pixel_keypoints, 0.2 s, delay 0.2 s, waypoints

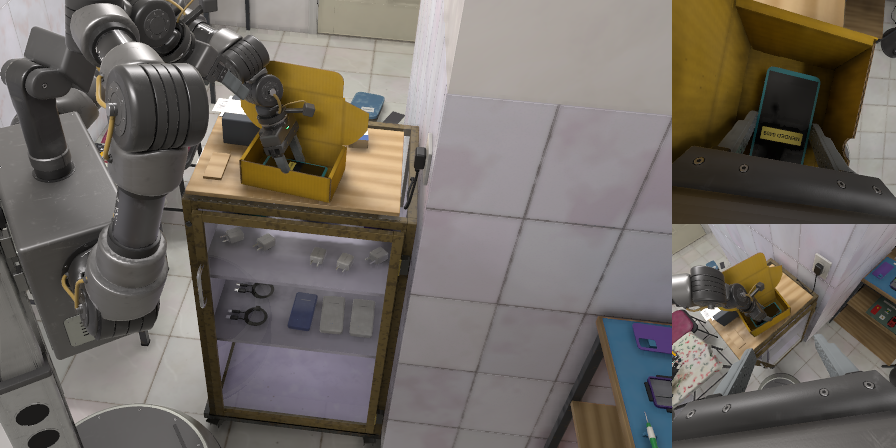R -196 -242 1155, 42 29 86, 78 37 -51, 82. L -99 -134 1580, 31 78 54, -27 62 -74, 72. Base. Camera 1970, 5 -75 -66

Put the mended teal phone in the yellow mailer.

R344238499366279500407302500 L439356504450438502464404506 B500500500
